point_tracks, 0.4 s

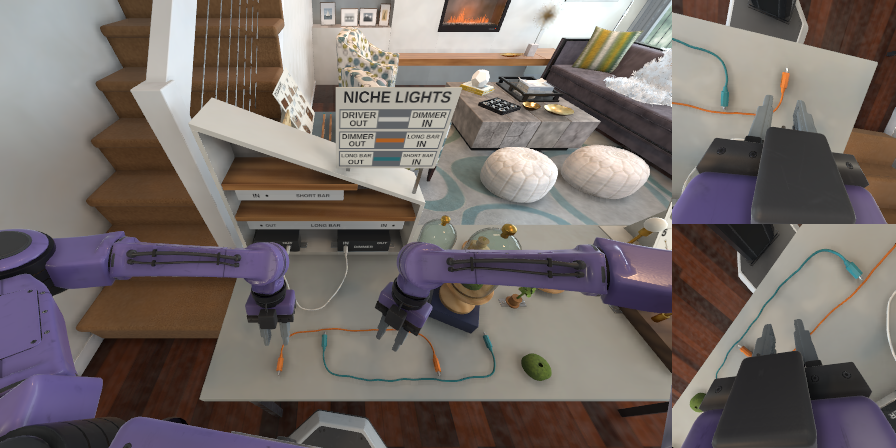R 119 251 542, -17 86 48, -78 -42 47, 29. L -137 261 566, 0 89 45, -100 1 -1, 31. Base. Camera 674, 0 -68 -73
0: (405.7, 298.0, 0.484)
1: (398.7, 343.8, 0.531)
2: (379.0, 329.5, 0.554)
10: (269.6, 296.5, 0.513)
11: (264.7, 336.1, 0.566)
12: (287.0, 335.8, 0.566)
base: (0.000, 0.000, 0.000)

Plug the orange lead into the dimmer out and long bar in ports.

0: (420.4, 305.7, 0.486)
1: (426.2, 347.1, 0.536)
2: (403.0, 345.3, 0.543)
10: (270.9, 306.0, 0.520)
11: (265.8, 344.0, 0.573)
12: (287.7, 344.2, 0.573)
